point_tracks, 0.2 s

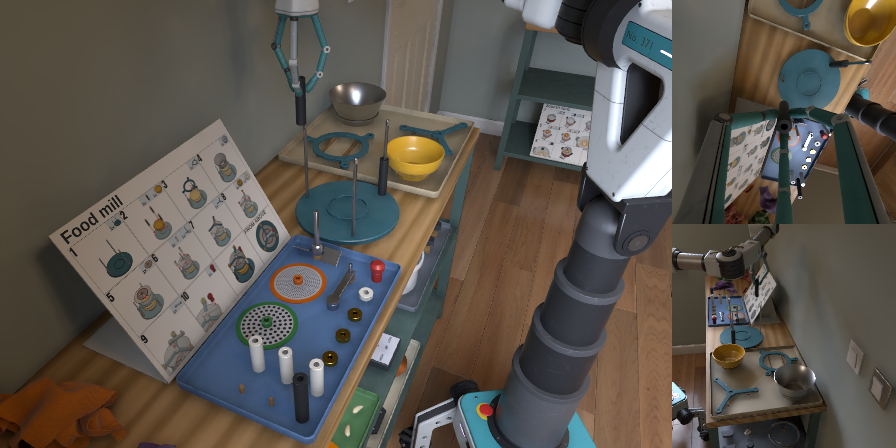R -73 -277 1019, 0 80 60, 80 36 -47, 17, tips 0 -14 199, 13 7 199, -14 8 199. Base. Camera 717, 1 -79 -61
0: (296.8, 25.7, 0.947)
1: (292.3, 84.7, 1.028)
2: (306.4, 88.9, 1.010)
3: (0.000, -0.014, 0.199)
4: (0.013, 0.007, 0.199)
5: (-0.014, 0.008, 0.199)
base: (0.000, 0.000, 0.000)

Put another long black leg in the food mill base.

0: (298.5, 18.8, 0.971)
1: (296.9, 77.6, 1.049)
2: (305.1, 80.0, 1.038)
3: (0.000, -0.009, 0.198)
4: (0.007, 0.004, 0.198)
5: (-0.007, 0.005, 0.197)
